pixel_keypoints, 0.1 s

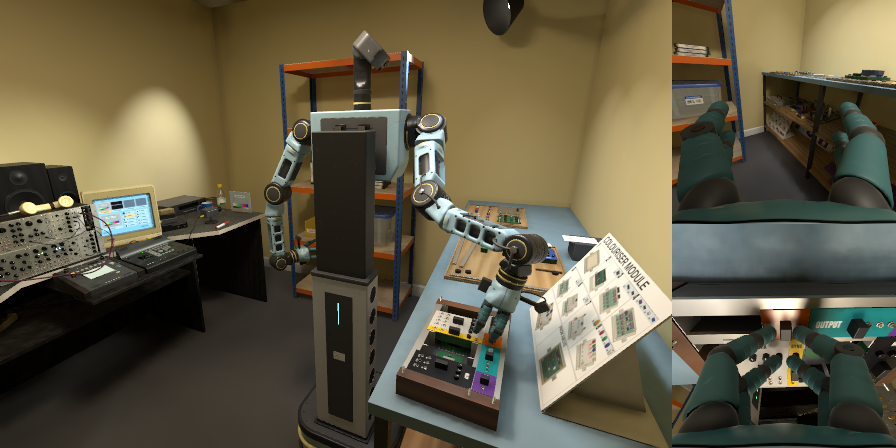R 356 253 810, -22 90 37, -48 23 -85, 16, tips 19 -15 130, 19 17 131, -19 10 130, -19 -10 130. L -64 109 1589, 85 -25 46, 51 20 -84, 112, tips 19 66 131, 19 -66 131, -19 -66 131, -19 66 131. Base. Camera 1401, -2 -96 -28

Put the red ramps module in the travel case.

R669586499649643501648656493t500499501i500500501m500505501r500494501 L462545500 B500500500
